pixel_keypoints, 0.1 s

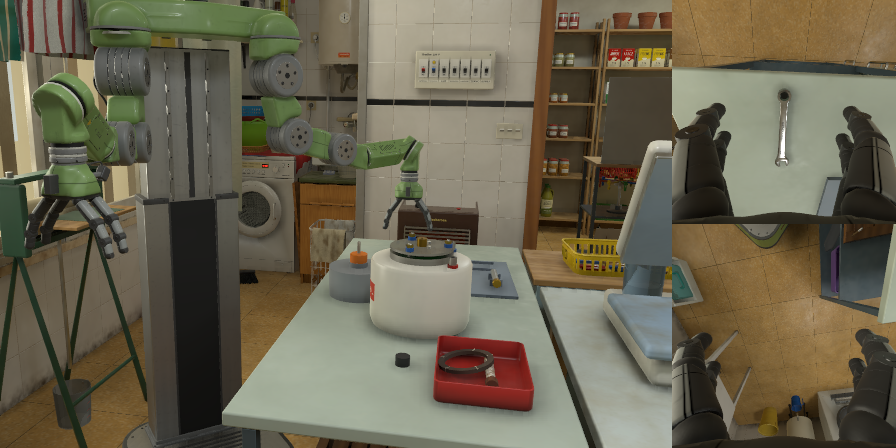R -456 42 1070, -1 98 21, 94 8 -33, 126, tips 19 -85 140, 18 85 140, -18 85 140, -18 -85 140. L 240 5 2041, -1 99 17, 98 4 -18, 126, tips 18 74 147, 18 -74 146, -18 -74 147, -18 74 147. Base. Camera 503, 1 -98 -21

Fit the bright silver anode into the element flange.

R236433500t500500500i500500500m500500500r500500501 L574445494593499494554496495t500487500i500512500m500512500r500489500 B500500500
